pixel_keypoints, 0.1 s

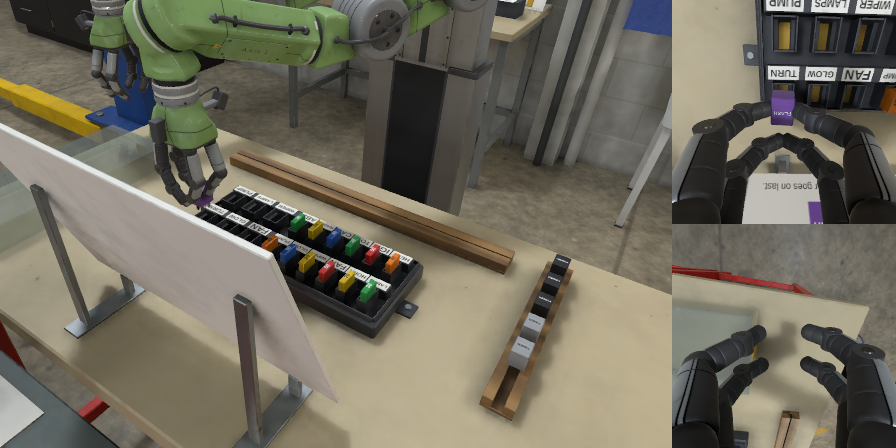R -438 -284 1056, -3 80 59, 39 -54 75, 32, tips 18 -24 146, 18 24 146, -18 24 146, -18 -24 146. L -219 -49 775, -3 80 59, 84 34 -43, 14, tips 17 13 145, 18 -17 145, -18 -5 146, -18 4 146. Base. Camera 530, 4 -80 -59

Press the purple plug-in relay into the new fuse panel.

R279208499282304497301289502t500500500i500500500m500500500r500500500 L345350508360460512352454503t500463474i500552457m500549450r500450449
